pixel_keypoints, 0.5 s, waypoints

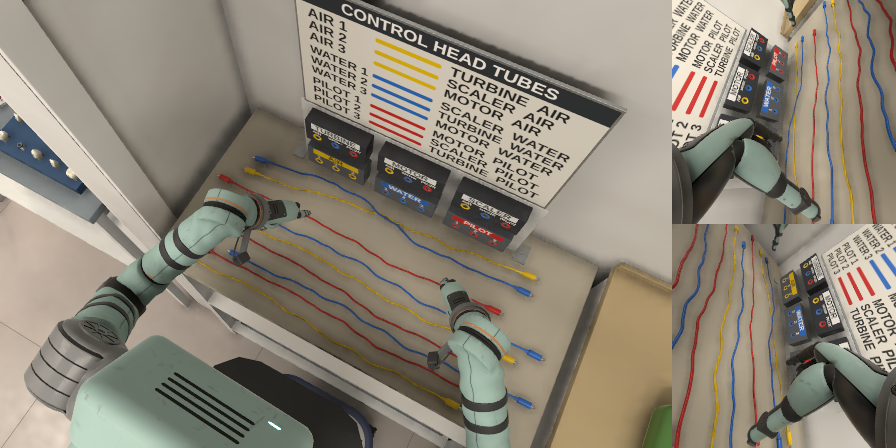R 223 152 1023, 25 30 92, -26 -89 36, 61, tips 13 -11 103, 13 89 104, 5 37 62. L -102 -9 1093, -7 15 99, -95 30 -11, 60, tips 13 11 103, 13 -88 104, 6 -37 62. Base. Camera 1130, -1 -39 -92

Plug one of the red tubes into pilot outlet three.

R611597503622644504609587501t500500500i501500500m500499501 L446474504428498504466480504t500500500i501499500m500500500
